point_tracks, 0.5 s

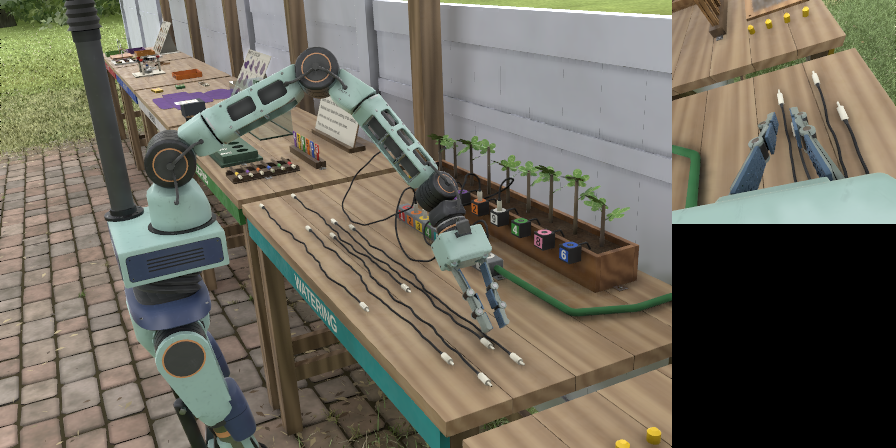R 298 180 1343, 33 87 -36, -92 21 -32, 24. Base. Camera 1595, -9 -93 -36
0: (466.4, 261.0, 1.386)
1: (500.9, 314.4, 1.350)
2: (481.2, 320.2, 1.336)
base: (0.000, 0.000, 0.000)

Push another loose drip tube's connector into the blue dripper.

0: (476.3, 270.2, 1.366)
1: (511.0, 324.8, 1.329)
2: (492.4, 330.5, 1.316)
